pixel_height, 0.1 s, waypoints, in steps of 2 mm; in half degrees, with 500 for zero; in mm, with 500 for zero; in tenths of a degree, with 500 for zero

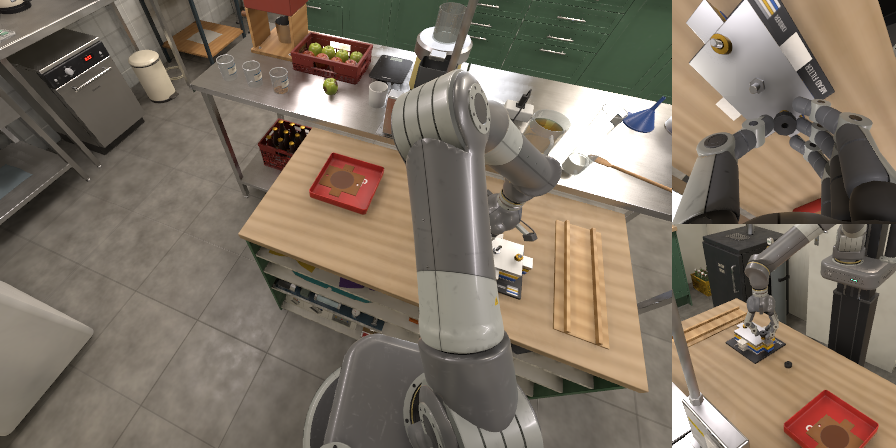R 425 762 452, 0 100 0, -89 0 -46, 28, tips 0 -25 176, 30 19 177, 0 26 179, -30 20 177. Base. Camera 1729, 0 83 55, 100 0 0

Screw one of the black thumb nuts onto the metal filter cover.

R479237484501537500485t500506498i500500500m500491498r500499500 B500500500
